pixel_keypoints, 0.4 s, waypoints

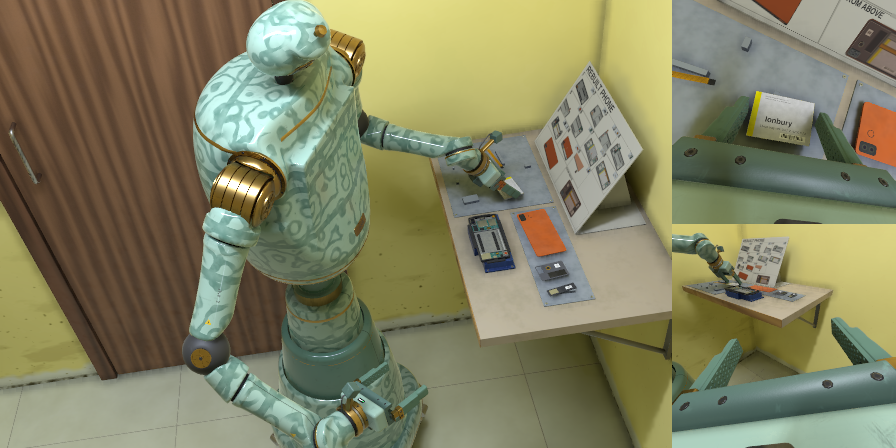R 137 324 1658, 76 -47 45, 60 26 -76, 110. L 460 -109 2149, 72 36 60, 29 62 -73, 82. Base. Camera 2285, -14 -72 -68

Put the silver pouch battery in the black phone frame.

R522780500 L642412500677454501662424499 B500500500
